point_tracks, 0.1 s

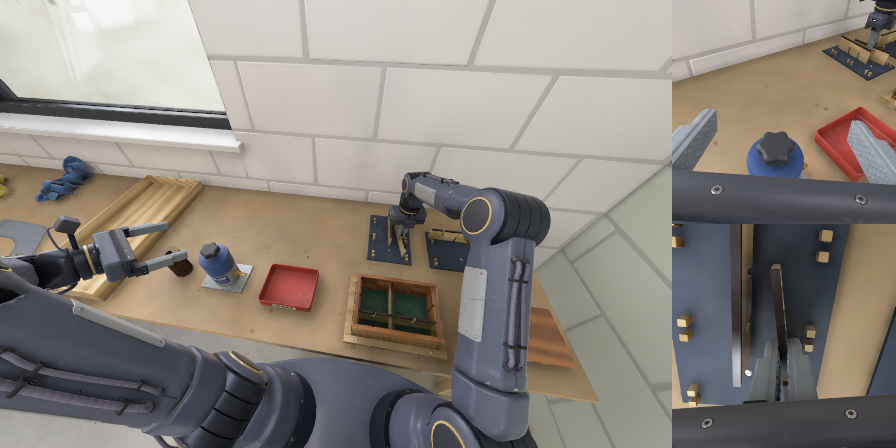R 235 35 813, 0 68 73, 100 -2 1, 6. L -393 39 534, 65 -24 72, 70 55 -45, 110. Base. Camera 672, 0 -68 -74
0: (407.8, 208.8, 0.724)
1: (396.4, 232.8, 0.812)
2: (403.4, 232.7, 0.813)
10: (99.3, 257.0, 0.448)
11: (180.9, 255.9, 0.504)
12: (160.6, 224.3, 0.563)
base: (0.000, 0.000, 0.000)

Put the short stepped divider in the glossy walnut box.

0: (407.8, 208.8, 0.724)
1: (397.1, 232.8, 0.812)
2: (402.7, 232.7, 0.813)
10: (99.3, 257.1, 0.447)
11: (180.9, 256.0, 0.504)
12: (160.6, 224.3, 0.563)
